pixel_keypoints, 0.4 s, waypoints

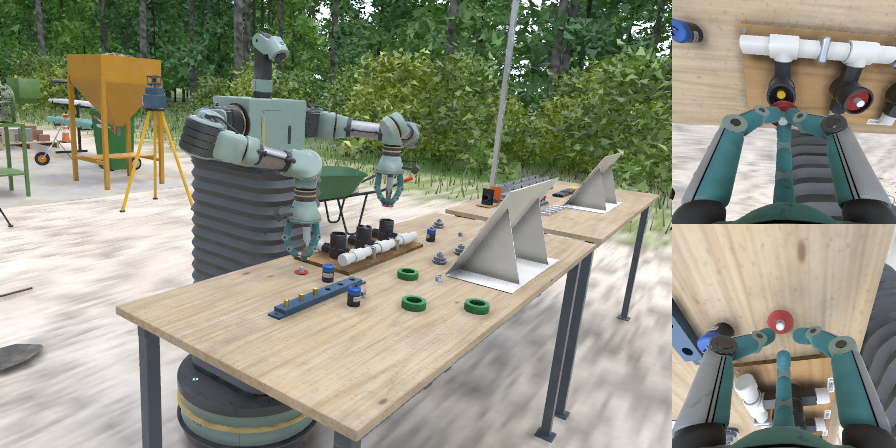R -91 80 1451, -6 97 24, -24 -25 94, 24, tips 0 -20 147, 18 10 146, -17 9 146. L 168 -75 1733, -6 97 24, -7 23 -97, 6, tips 0 10 146, 11 -6 146, -10 -5 146. Base. Camera 484, 6 -97 -24

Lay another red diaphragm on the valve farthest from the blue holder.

R468482501467550498464541503t500500500i499500501m500500500 L553410500550465503550463498t500489494i485508491m515509491 B500500500
